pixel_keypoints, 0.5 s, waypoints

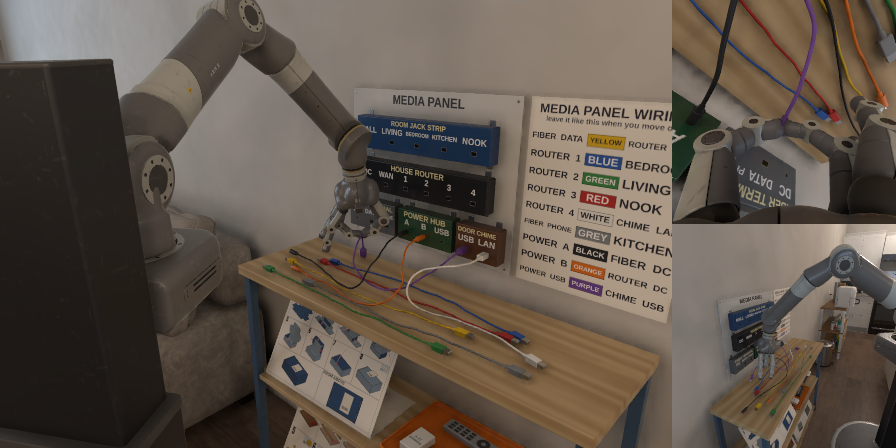R 68 32 1377, 12 85 51, -99 10 8, 0, tips 0 -12 157, 30 95 176, 0 7 159, -30 106 172. Base. Camera 582, -3 -95 -33

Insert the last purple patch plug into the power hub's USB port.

R517482497525539498518540498t500511493i500500500m500482488r500503498
